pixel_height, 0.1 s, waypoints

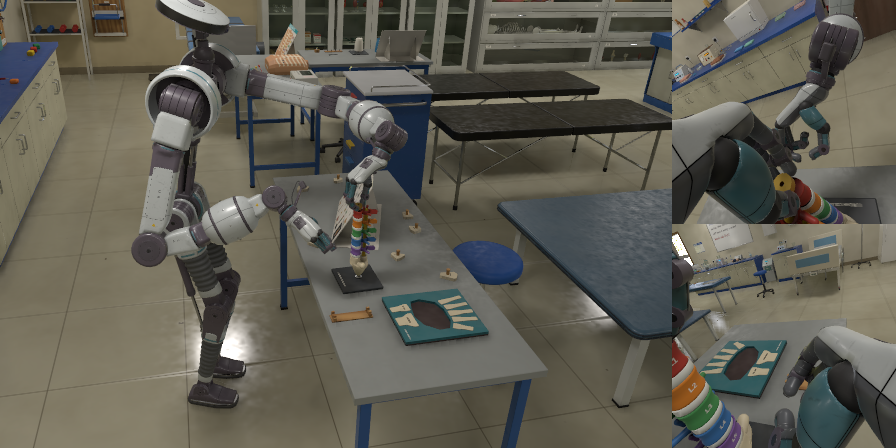R 20 1034 1818, 67 71 21, 29 1 -96, 7, tips 24 39 134, 27 78 136, 9 54 92. L 105 898 1874, 0 100 -1, 74 1 67, 18, tips 22 -38 153, 34 -76 155, 9 -78 155. Base. Camera 1210, 2 46 89, 100 -3 0

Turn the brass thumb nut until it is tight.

R331245176500500500501t500500500m500500500 L358202315500498500485t497489497i498504498m500508496 B500500500
